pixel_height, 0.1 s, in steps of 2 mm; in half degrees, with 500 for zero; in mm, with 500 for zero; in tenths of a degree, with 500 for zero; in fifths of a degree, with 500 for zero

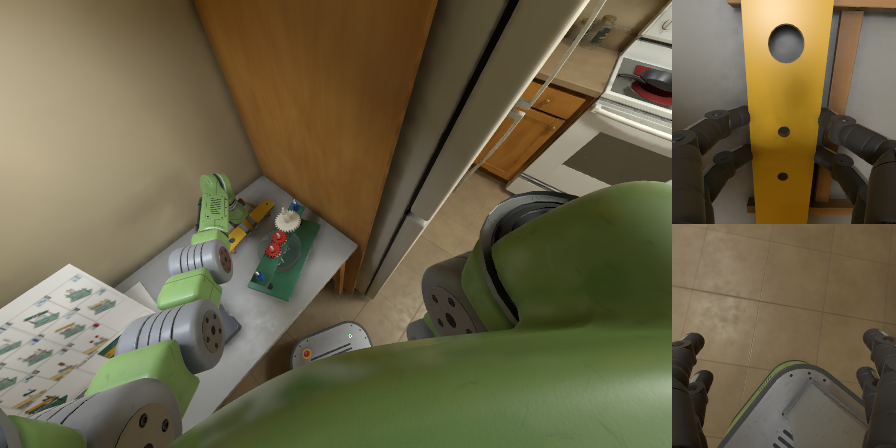R 314 1094 -169, 37 88 -29, -49 -8 -87, 126, tips 18 -74 147, 18 74 147, -18 74 147, -18 -74 147. L -367 790 441, 0 100 0, -84 0 54, 49, tips 18 32 146, 18 -33 146, -18 -33 146, -18 33 146. Base. Head -20 60. Camera 1660, 0 87 50, 100 0 0

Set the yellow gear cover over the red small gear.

Ri500500500m500500500r500500500 L243224443500500500485t500470489i500542482m500541483r500460484 B500500500
